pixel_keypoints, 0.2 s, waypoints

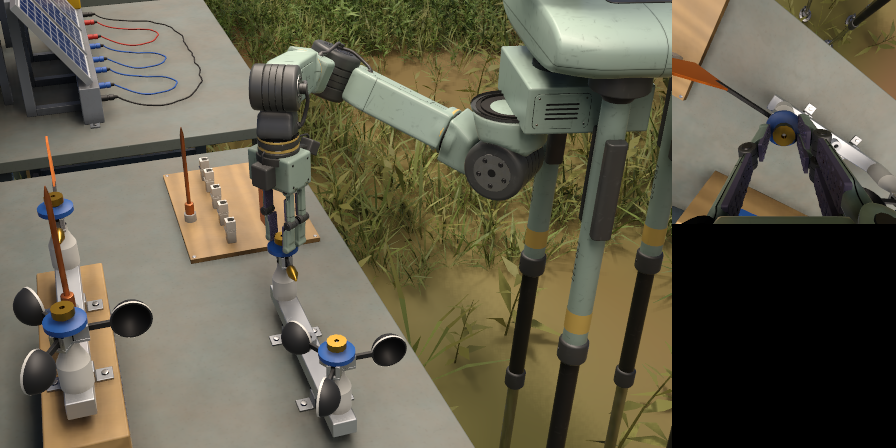R -85 15 1364, 1 86 51, 79 31 -54, 34. Base. Camera 859, -1 -86 -51

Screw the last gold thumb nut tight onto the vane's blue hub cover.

R443413500436509494456517506 B500500500
